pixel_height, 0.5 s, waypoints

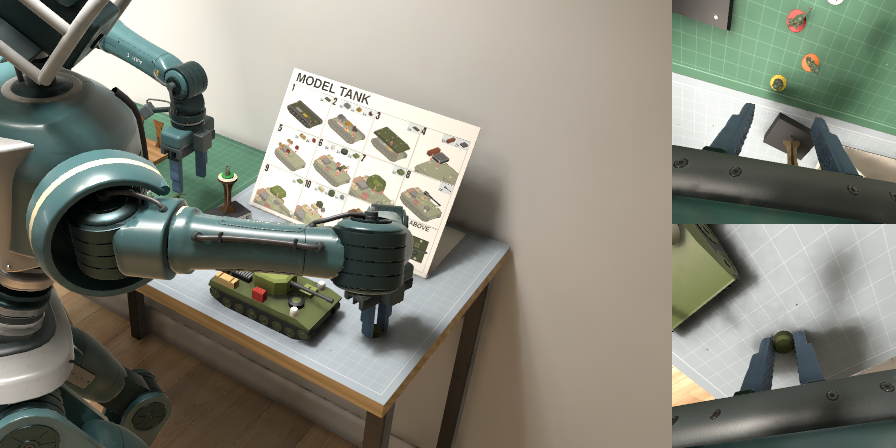R 130 870 996, 2 100 -1, 78 -1 62, 24. L -235 795 1320, -1 100 0, 47 1 88, 64. Base. Camera 888, 4 56 83, 100 -7 0

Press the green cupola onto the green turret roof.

R372313038500502500492 L189177093 B500500500
